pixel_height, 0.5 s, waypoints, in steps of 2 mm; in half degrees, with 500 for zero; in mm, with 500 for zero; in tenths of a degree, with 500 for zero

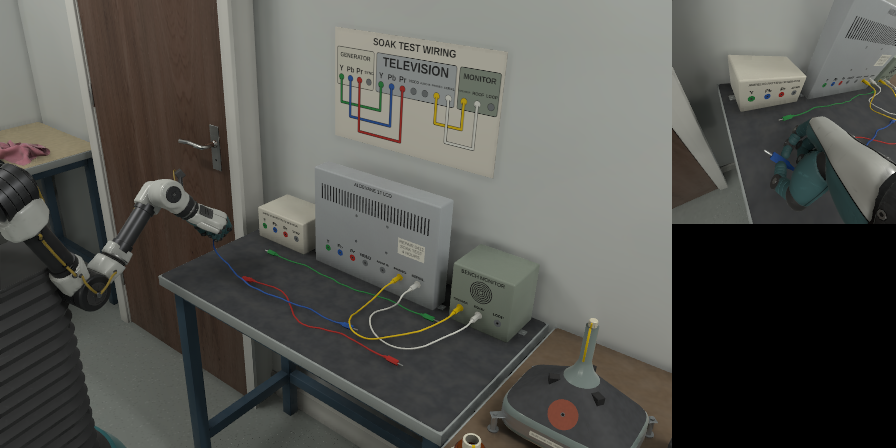R -339 847 1621, -3 93 37, 100 0 7, 1, tips 21 34 107, 20 55 108, 6 46 61, -10 44 55, -23 42 50. Base. Camera 1703, 0 44 90, 100 0 0

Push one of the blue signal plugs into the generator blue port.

R215236428500500500499t501511493i501491495m500500500r500500501l500500500 B500500500
